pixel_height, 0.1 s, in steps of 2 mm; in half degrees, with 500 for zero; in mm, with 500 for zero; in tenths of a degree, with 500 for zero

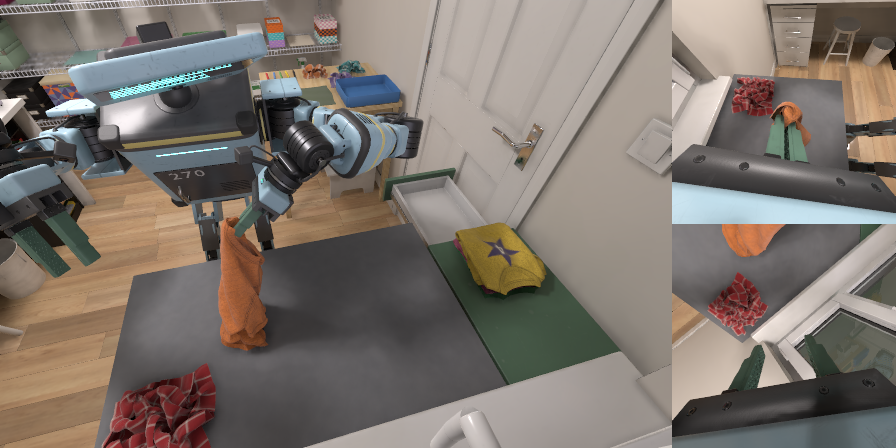R -363 347 257, 40 84 -35, 90 -43 -1, 56. L -188 446 409, -67 67 -33, -23 24 94, 3. Base. Camera 1553, 0 73 69, 100 0 0

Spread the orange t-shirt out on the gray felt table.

R073264593511507490501 L241221563498498489502 B500500500
